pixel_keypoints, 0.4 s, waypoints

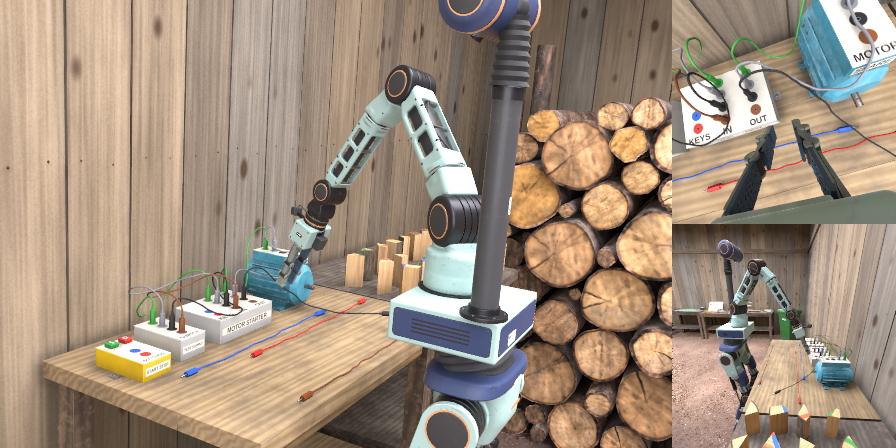R -133 147 1880, -42 82 40, 55 -12 82, 31. Base. Camera 646, 6 -98 -19

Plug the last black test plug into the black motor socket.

R489517536480582523488575525 B500500500
